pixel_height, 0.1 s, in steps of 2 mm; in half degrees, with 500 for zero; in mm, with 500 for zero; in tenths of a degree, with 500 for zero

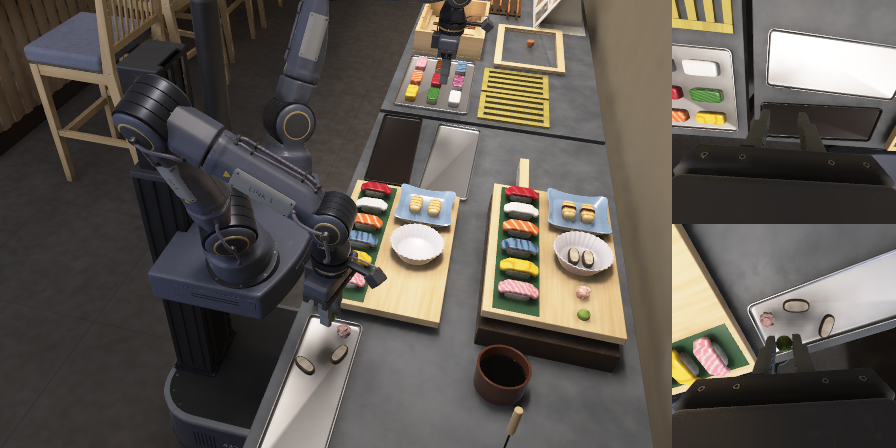R 6 822 713, 0 100 0, -49 0 -87, 21. L 302 721 1455, 0 100 0, -25 0 -97, 37. Base. Camera 1753, 1 65 76, 100 -2 0

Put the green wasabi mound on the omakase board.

R355300470500500500498 L444075516 B500500500
